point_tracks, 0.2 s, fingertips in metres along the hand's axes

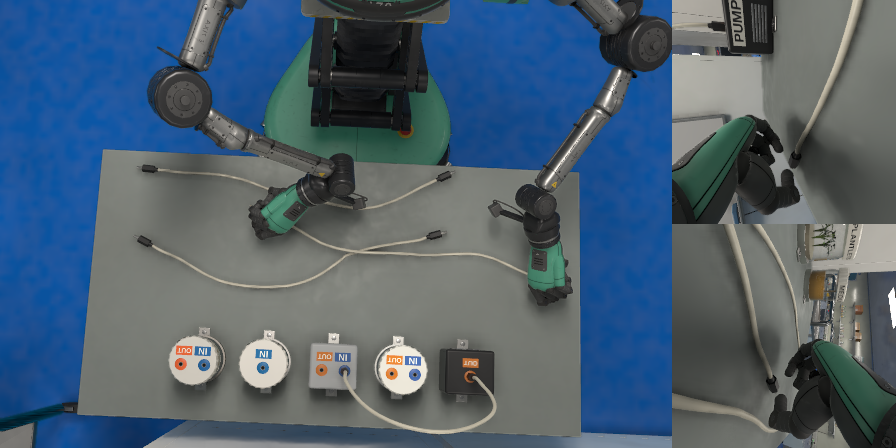R -156 -31 1472, -67 -20 71, -42 90 -14, 14, tips 17 26 107, 17 68 108, 6 43 74, -10 40 66, -21 39 60. L 453 123 1460, 67 36 65, 36 -92 14, 14, tips 17 -26 106, 17 -67 108, 6 -43 74, -10 -40 66, -22 -39 60. Base. Camera 1474, 2 -15 -99
0: (296.0, 219.6, 1.387)
1: (262.3, 200.3, 1.475)
2: (254.9, 215.4, 1.470)
3 thumb: (0.017, 0.026, 0.107)
4 index: (0.017, 0.068, 0.108)
5 middle: (0.006, 0.043, 0.074)
6 ring: (-0.010, 0.040, 0.066)
7 little: (-0.021, 0.039, 0.060)
10: (529.7, 264.6, 1.382)
11: (561.8, 276.0, 1.462)
12: (556.5, 291.7, 1.457)
13 thumb: (0.017, -0.026, 0.106)
14 index: (0.017, -0.067, 0.108)
15 middle: (0.006, -0.043, 0.074)
16 ring: (-0.010, -0.040, 0.066)
17 little: (-0.022, -0.039, 0.060)
base: (0.000, 0.000, 0.000)

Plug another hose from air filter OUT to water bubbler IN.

0: (296.2, 220.8, 1.401)
1: (262.9, 201.7, 1.489)
2: (255.6, 216.6, 1.484)
4 index: (0.017, 0.067, 0.108)
5 middle: (0.006, 0.043, 0.075)
10: (527.3, 265.2, 1.395)
11: (559.2, 276.6, 1.475)
12: (553.9, 292.3, 1.470)
13 thumb: (0.018, -0.026, 0.107)
14 index: (0.017, -0.068, 0.108)
16 ring: (-0.010, -0.041, 0.066)
17 little: (-0.021, -0.039, 0.060)
